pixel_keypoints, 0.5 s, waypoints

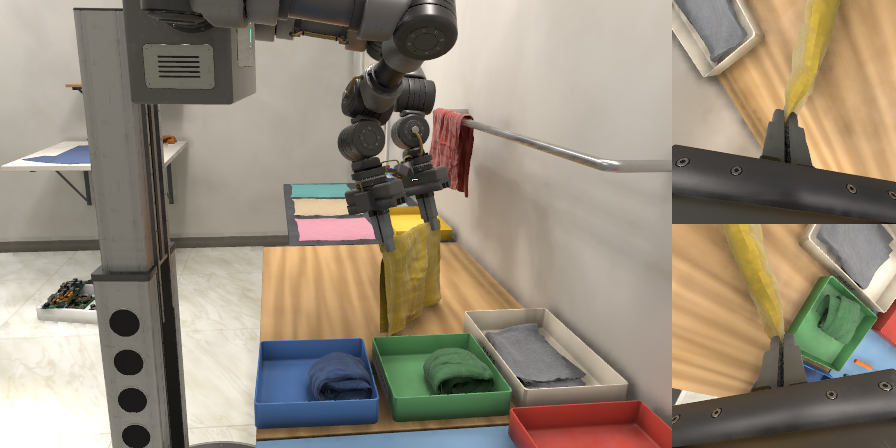R 100 42 1097, 25 97 8, 76 -14 -64, 3. L 211 2 1239, 24 97 9, -76 13 64, 2. Base. Camera 537, 1 -96 -28

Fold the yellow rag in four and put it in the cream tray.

R520457526531544523538543527 L567435522577513520582512524 B500500500
